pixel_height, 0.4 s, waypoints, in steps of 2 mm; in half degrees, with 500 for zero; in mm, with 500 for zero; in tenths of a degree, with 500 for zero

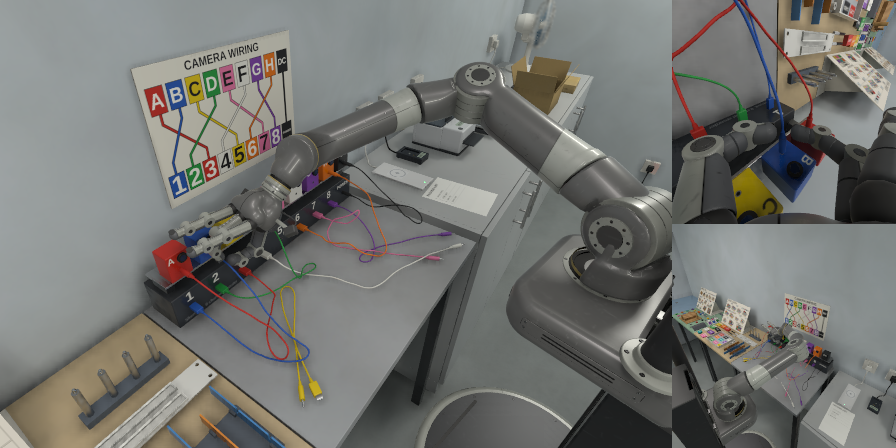R -232 565 618, -58 65 -50, -39 -75 -53, 17, tips 0 -21 157, 30 125 157, 0 19 160, -30 125 157. Base. Camera 1558, 0 60 80, 100 -1 0

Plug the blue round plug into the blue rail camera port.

R222260497500499500489t500506500i500500500m500493500r500500500 B500500499
